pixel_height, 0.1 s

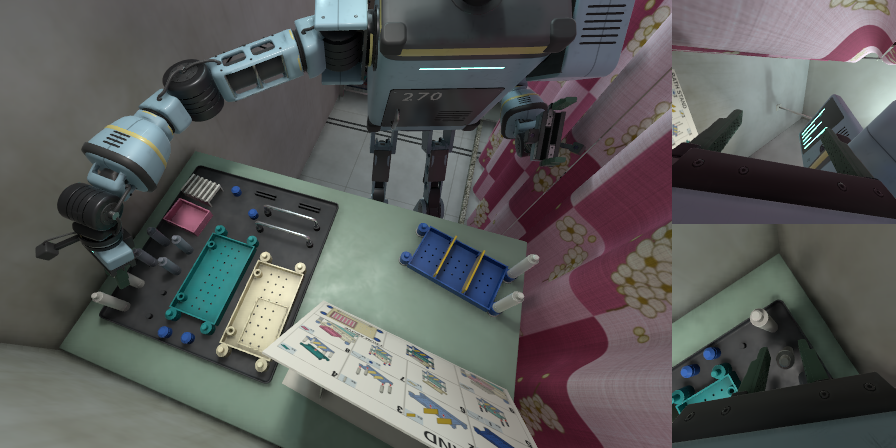R -508 655 217, -29 91 -31, -77 -3 63, 40. L 463 518 479, -25 -80 -54, 10 -58 81, 110. Base. Camera 741, -3 89 46, 100 3 0

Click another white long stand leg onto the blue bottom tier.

R121277068500500500500 L563130224
